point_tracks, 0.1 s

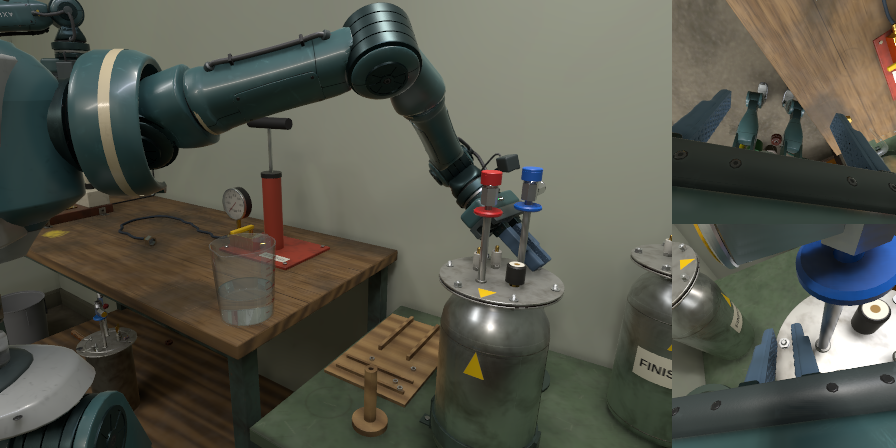R 310 55 681, 54 75 -38, -73 18 -66, 18. L -549 -229 957, 0 96 29, 99 -3 11, 110. Base. Camera 1231, 0 -96 -29
0: (484.2, 201.7, 0.727)
1: (541.2, 255.8, 0.693)
2: (530.8, 261.6, 0.668)
10: (72.1, 58.4, 0.922)
11: (113.1, 117.1, 0.964)
12: (49.8, 117.7, 0.950)
base: (0.000, 0.000, 0.000)

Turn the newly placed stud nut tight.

0: (484.6, 202.6, 0.727)
1: (538.8, 258.4, 0.688)
2: (533.3, 261.4, 0.675)
10: (72.3, 58.3, 0.922)
11: (113.3, 117.0, 0.964)
12: (50.1, 117.6, 0.950)
